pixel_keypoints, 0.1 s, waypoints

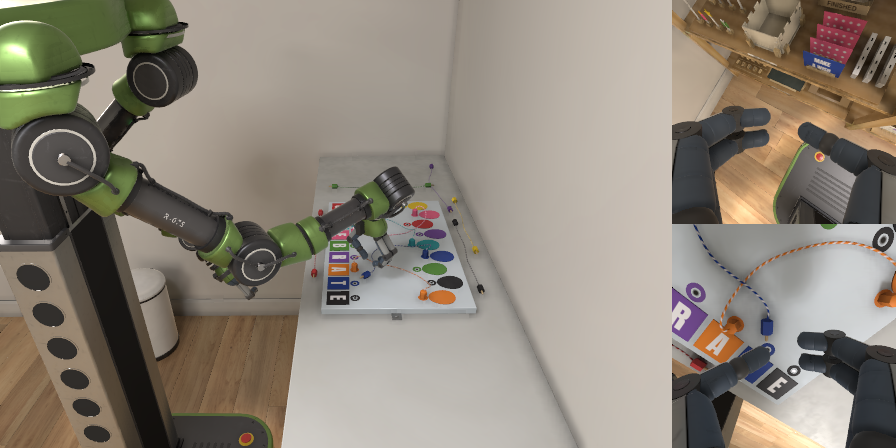R 90 94 1221, 8 86 50, 75 28 -60, 25, tips 0 -22 129, 12 20 131, -12 21 130. L -236 178 1407, 49 46 74, 39 65 -66, 25, tips 0 22 129, 12 -20 130, -12 -21 130. Base. Camera 1629, -3 -87 -50

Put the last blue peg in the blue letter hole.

R534487524525545517541554519t500500500i500500500m500500500 L391566500420601498416580502t500500500m500500500 B500500500
